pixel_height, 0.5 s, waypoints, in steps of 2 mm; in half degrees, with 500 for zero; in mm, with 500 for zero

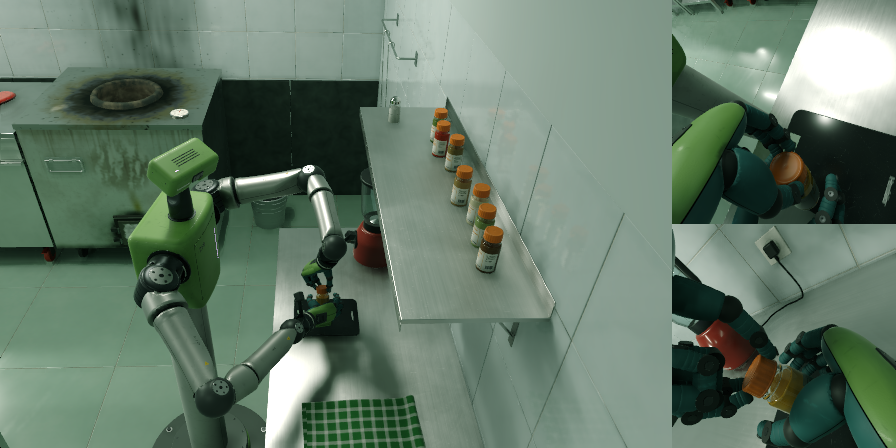R -9 1236 1290, -9 30 95, 100 5 7, 65, tips 15 6 125, 21 87 126, 4 87 125, -13 87 121, -28 93 108. L -12 1195 1297, 20 98 -6, 78 -20 -59, 31, tips 14 -22 124, 23 -67 125, 6 -69 125, -10 -43 56, -22 -42 51. Camera 2262, 2 59 81, 100 -3 0

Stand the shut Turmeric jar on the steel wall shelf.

R322298516473499499499t500499500i500500500m500499500r500500500l500497502 L321285534500499500484t503475494i499509498m500515494r500500500l501501500
